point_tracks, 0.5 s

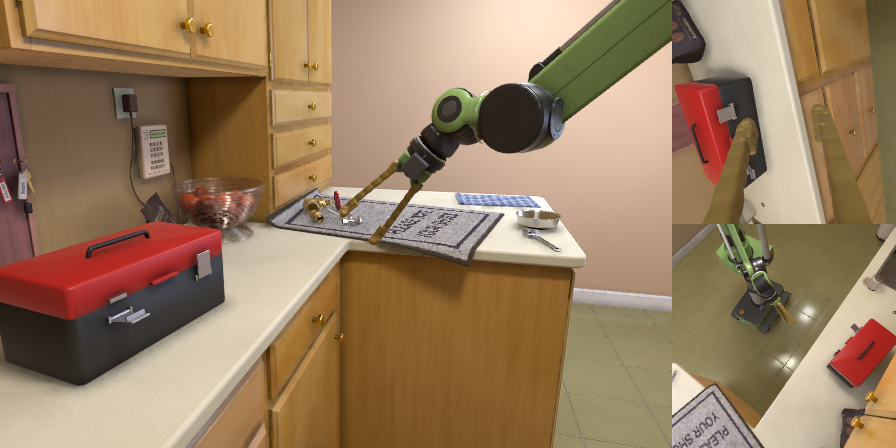R 47 -1 893, -61 67 42, 72 69 -5, 58. Camera 433, 0 -97 -25
0: (404.7, 175.7, 0.844)
1: (345.3, 207.6, 0.895)
2: (376.2, 236.9, 0.892)

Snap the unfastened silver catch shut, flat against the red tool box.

0: (348.7, 208.6, 0.800)
1: (284.8, 228.0, 0.852)
2: (311.1, 264.0, 0.852)
